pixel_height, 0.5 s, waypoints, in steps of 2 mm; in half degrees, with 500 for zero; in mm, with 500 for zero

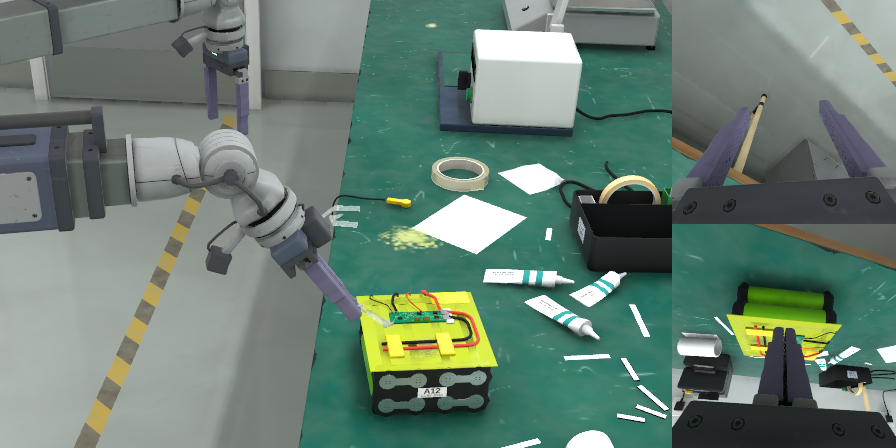R 26 667 973, 57 82 6, -10 0 100, 1. L -182 710 1616, 0 100 0, -65 0 76, 80. Camera 1525, 1 49 87, 100 -1 0

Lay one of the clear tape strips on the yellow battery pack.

R382279448502500473499 L227119408
